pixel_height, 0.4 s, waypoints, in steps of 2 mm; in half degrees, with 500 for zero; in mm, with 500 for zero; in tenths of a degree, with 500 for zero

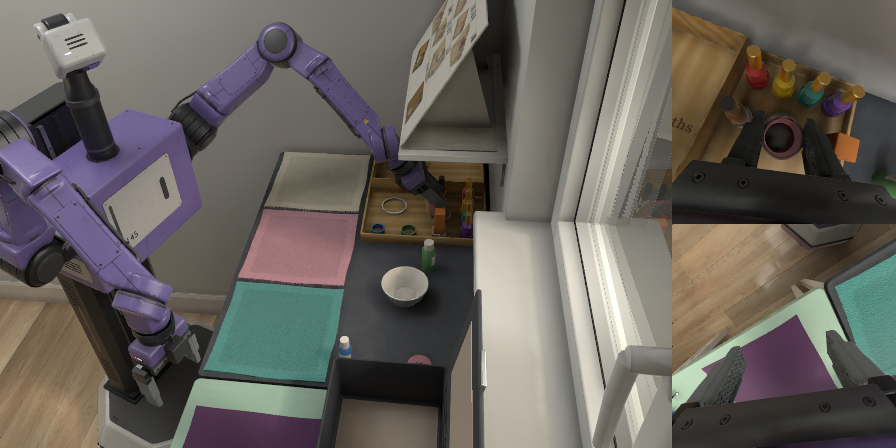R -355 940 689, 0 100 0, 49 0 87, 94. L 181 994 1226, 62 79 2, 3 0 -100, 44. Base. Camera 1829, -5 66 75, 100 7 0

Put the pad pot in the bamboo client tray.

R173375445 L443196417499502504496 B500500500
